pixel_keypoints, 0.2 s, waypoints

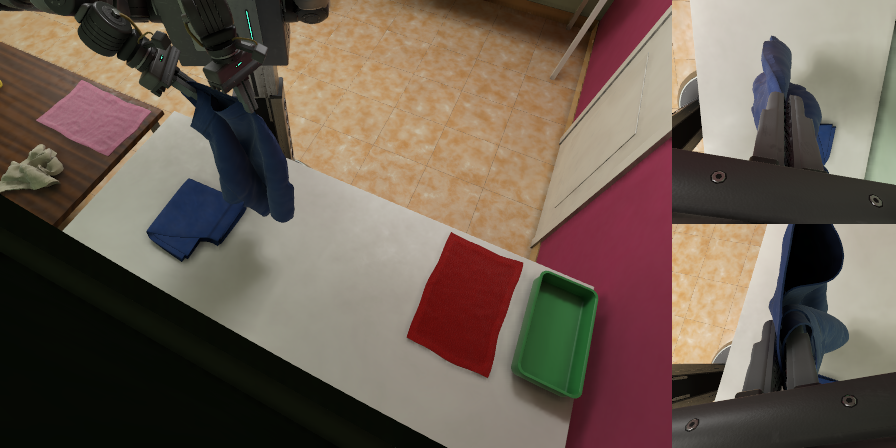R -318 -303 861, 64 36 68, -2 89 -46, 6. L -193 -268 834, 18 57 80, -60 71 -37, 3. Base. Camera 1272, 1 -45 -89

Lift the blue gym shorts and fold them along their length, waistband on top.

R314253499364300497363309501 L392248500412325502416319499 B500500500
